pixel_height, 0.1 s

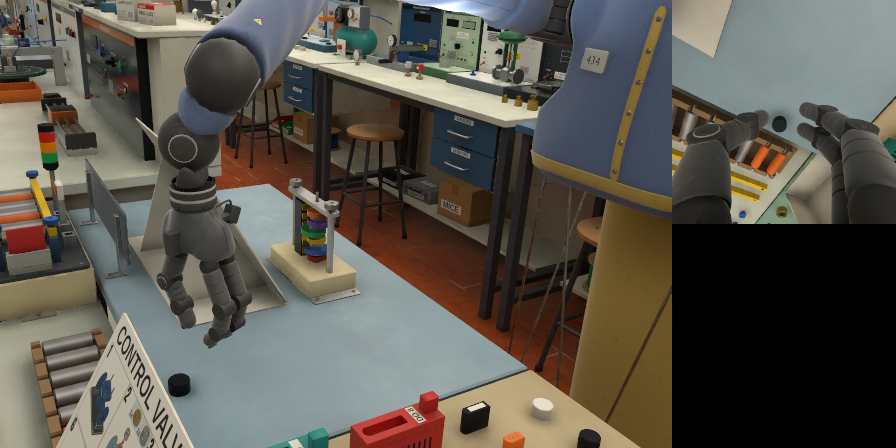R -174 473 807, 2 100 2, 82 -1 -57, 38, tips 0 -31 177, 15 29 178, -15 29 178. Base. Camera 567, 1 37 93, 100 -3 0

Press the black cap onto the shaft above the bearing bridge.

R181343071499493502500t500500500i500500501m500500500 B500500500
